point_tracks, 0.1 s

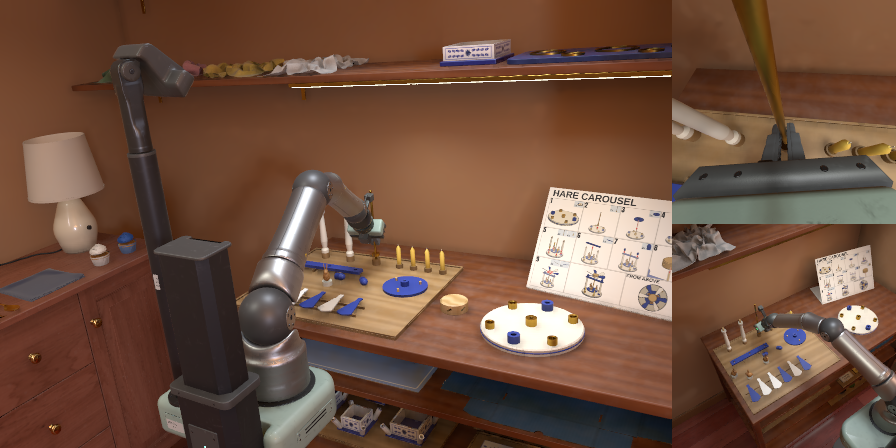R 128 56 2082, 33 43 84, 93 3 -38, 8. Camera 1594, -10 -94 -32
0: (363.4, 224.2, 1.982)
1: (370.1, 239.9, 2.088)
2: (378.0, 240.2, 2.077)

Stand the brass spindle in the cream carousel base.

0: (363.4, 220.5, 1.966)
1: (371.2, 236.7, 2.070)
2: (377.1, 236.9, 2.062)
